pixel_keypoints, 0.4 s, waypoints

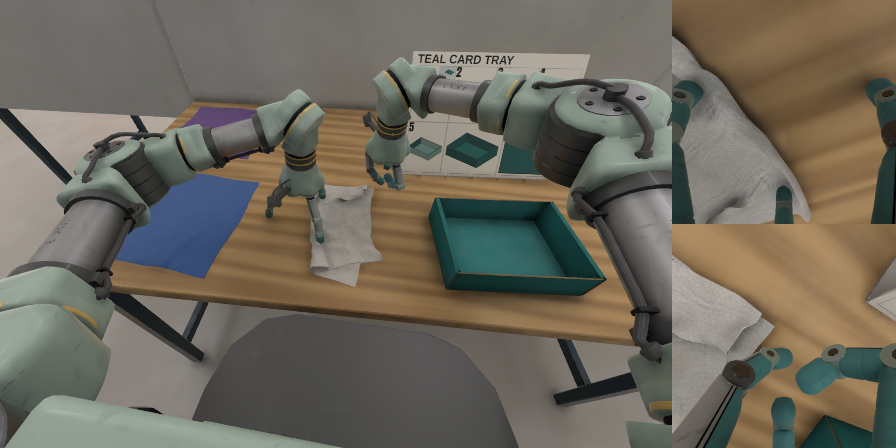R 115 -110 665, 3 52 85, 100 4 -6, 10, tips 0 0 146, 17 9 108, -17 9 109. L -76 -23 636, -5 66 75, -100 -3 -3, 142, tips 0 82 146, 70 -41 146, -71 -41 147. Base. Head 9 49. Camera 1279, 0 -66 -75

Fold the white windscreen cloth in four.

R562369402545433413561435411i500500501m500500500 L466429512434485505498490509i495501501m510506503 B500500500 E501500
